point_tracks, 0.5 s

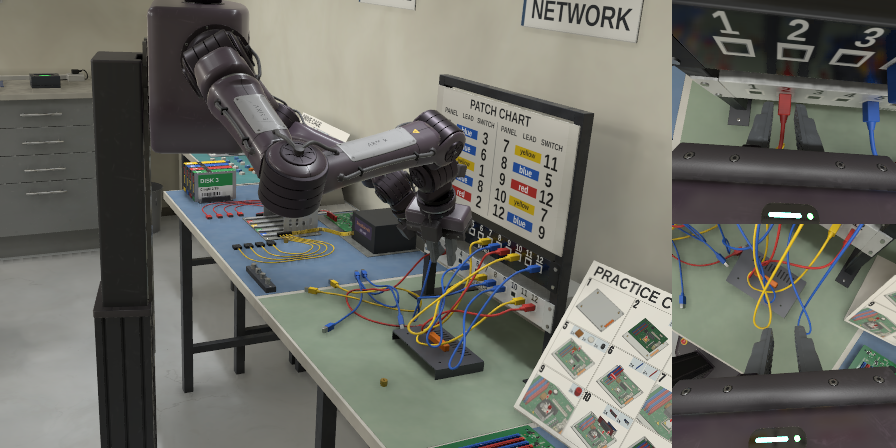R 202 61 1504, 17 75 64, 87 19 -45, 23. L 239 56 1908, 53 68 50, 42 30 -86, 23. Base. Camera 805, 4 -95 -31
0: (436.5, 206.9, 1.427)
1: (431.5, 253.2, 1.514)
2: (452.7, 257.9, 1.494)
10: (410.4, 212.0, 1.848)
11: (439.5, 249.5, 1.890)
12: (430.1, 243.6, 1.926)
base: (0.000, 0.000, 0.000)

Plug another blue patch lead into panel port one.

0: (436.6, 206.7, 1.428)
1: (431.6, 253.1, 1.514)
2: (452.8, 257.8, 1.494)
10: (381.5, 197.7, 1.803)
11: (412.0, 236.3, 1.845)
12: (403.0, 230.6, 1.882)
